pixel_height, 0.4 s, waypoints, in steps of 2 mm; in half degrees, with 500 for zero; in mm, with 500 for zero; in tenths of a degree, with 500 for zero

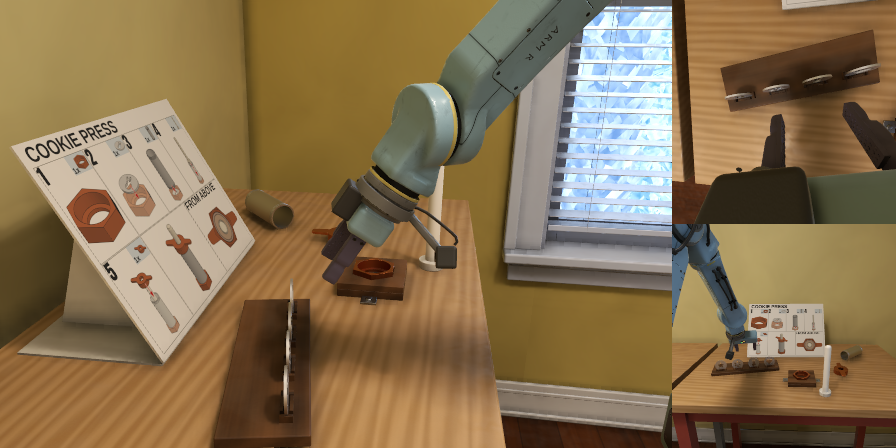R -2 262 602, -55 84 -1, -4 -1 100, 59. Base. Camera 1256, 0 33 95, 100 0 0

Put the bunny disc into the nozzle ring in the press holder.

R303317460499499508500
